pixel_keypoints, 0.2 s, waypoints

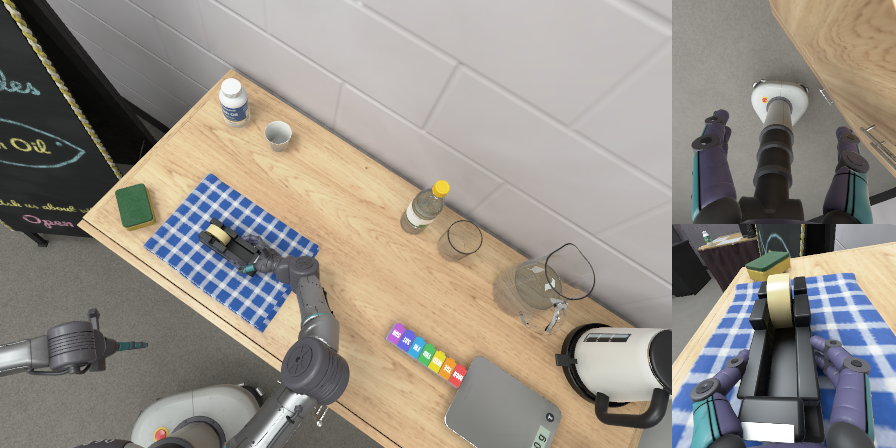R -209 58 908, -85 -27 45, 47 -78 41, 46, tips 0 -31 95, 8 26 97, -8 26 96. L -424 244 791, -11 33 94, 97 -15 17, 83, tips 0 50 96, 8 -49 97, -8 -49 97. Camera 1789, 11 -33 -94

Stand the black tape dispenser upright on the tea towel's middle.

R450566502398559500416520503t500499500i500503500m500501500 L252682501
